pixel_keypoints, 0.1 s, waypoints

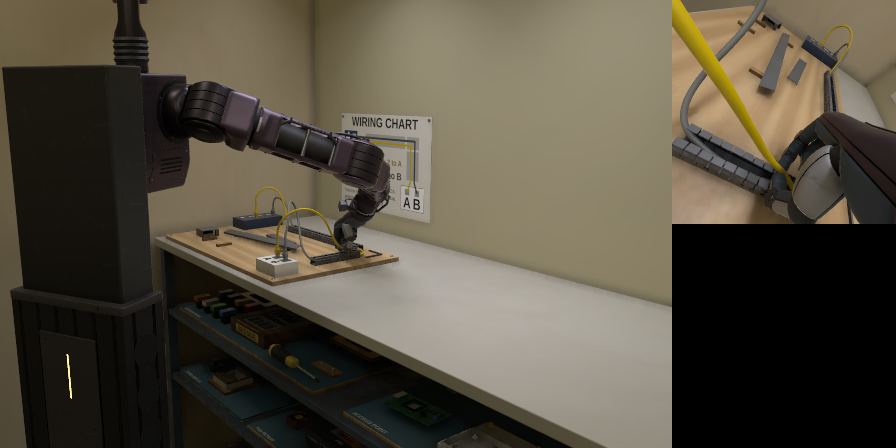R 13 71 1708, -12 98 13, -47 -17 86, 0, tips 15 27 90, 16 41 91, 6 38 53, -9 36 47, -18 35 43. Base. Camera 1287, 0 -98 -20

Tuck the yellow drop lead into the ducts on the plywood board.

R510471500506541500502539500t500506497i500497496m500499502r500500501l500500501 B500500500
